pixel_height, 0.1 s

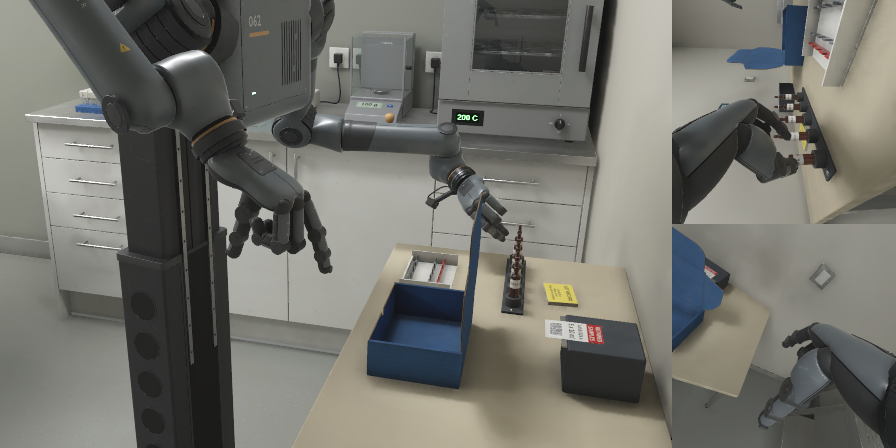R -66 332 787, 0 100 0, 90 0 -44, 71, tips 17 -13 122, 29 105 124, 6 44 75, -13 40 67. L 357 537 1425, 72 60 -35, 25 25 94, 16, tips 17 -24 123, 26 -69 125, 6 -44 75, -13 -40 67. Base. Camera 613, 0 35 94, 100 -1 0

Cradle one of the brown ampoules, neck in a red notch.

R276256281500500500499t500500500i500500500m500500500r500500500 L510239060500499500499t500500500i500500500m500500499r500500499 B500500500
